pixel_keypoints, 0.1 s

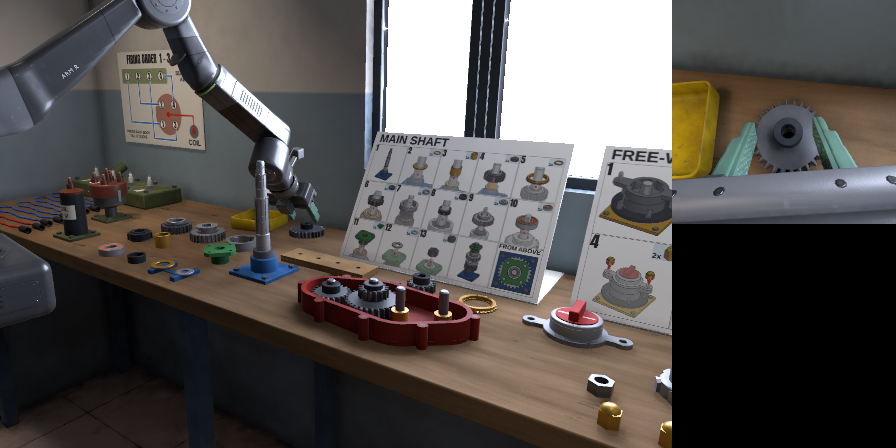R -81 -21 1320, 29 51 81, 91 11 -39, 56. Base. Camera 372, 0 -97 -26

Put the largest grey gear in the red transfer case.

R450445500456484499479487501
